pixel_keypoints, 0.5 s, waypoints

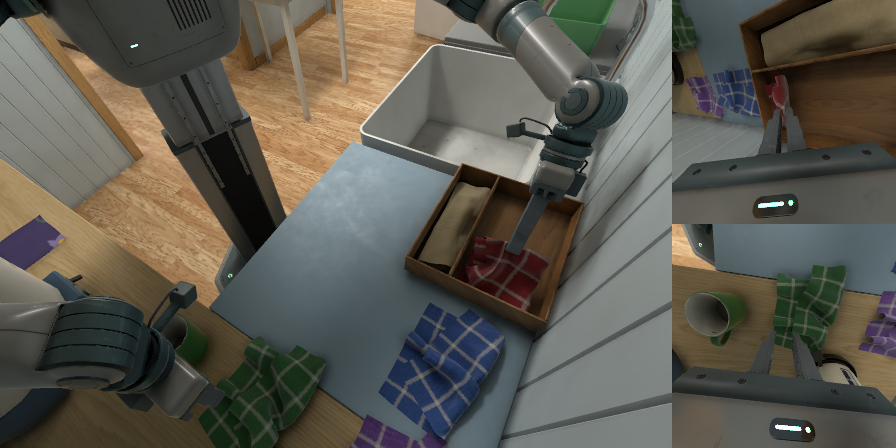R -205 263 533, 10 58 81, 83 40 -39, 31. L 340 39 635, -18 86 48, 53 -33 78, 9. Base. Camera 669, -11 -58 -81

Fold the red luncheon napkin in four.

R333720500360731500382759500 L713406312680496359677507367 B500500500
